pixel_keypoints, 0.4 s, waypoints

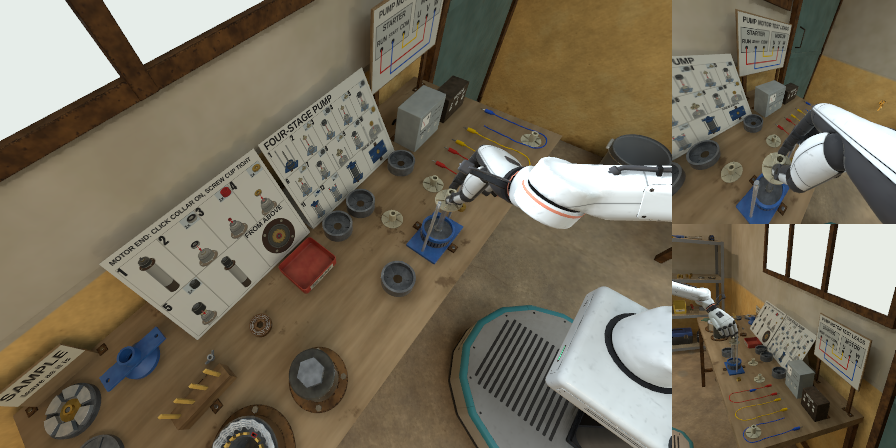R 278 -75 713, -25 35 90, 38 -82 42, 5, tips 21 48 177, 22 85 178, 9 63 89, -14 60 80, -31 59 72. Base. Camera 802, -8 -53 -84

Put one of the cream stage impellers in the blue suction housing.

R649420523614461522615453517t502520494i503481494m500500500r500500500l501499501
